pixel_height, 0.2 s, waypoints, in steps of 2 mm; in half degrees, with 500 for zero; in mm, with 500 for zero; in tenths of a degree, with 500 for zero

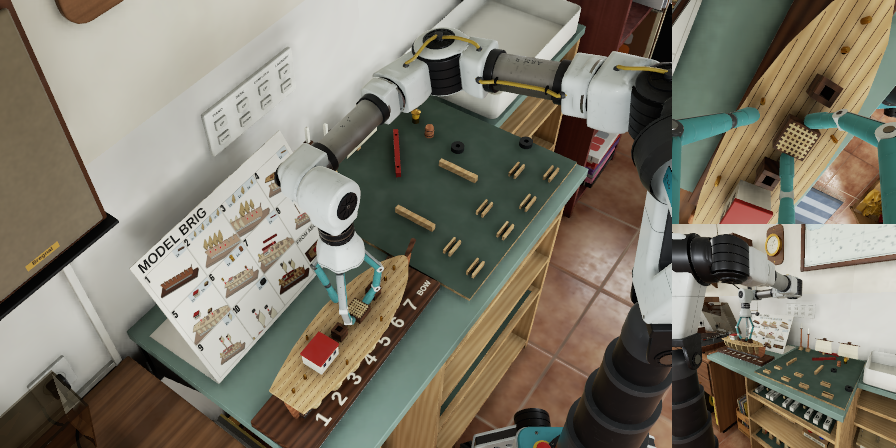R -37 1160 778, 7 100 -4, 81 -8 -58, 48, tips 0 -35 200, 23 17 199, -23 17 199. Base. Camera 2112, -4 76 64, 100 6 0

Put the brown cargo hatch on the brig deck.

R350301482500500500495t500504500i498500500m502500500 B500500500
